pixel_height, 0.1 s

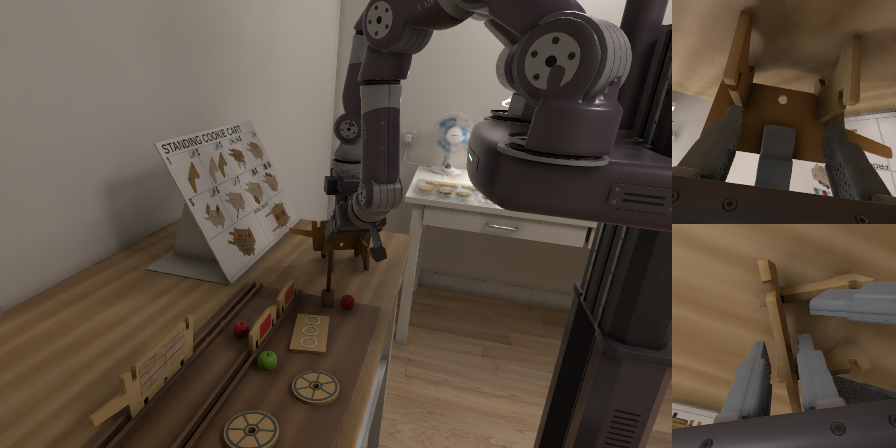R 39 355 988, -1 100 0, 26 0 -97, 26. L 48 356 947, -20 64 74, -97 0 -26, 71. Base. Camera 432, 2 33 94, 100 -7 0

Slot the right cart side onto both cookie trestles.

R342221088 L347226093500500500500 B500500500
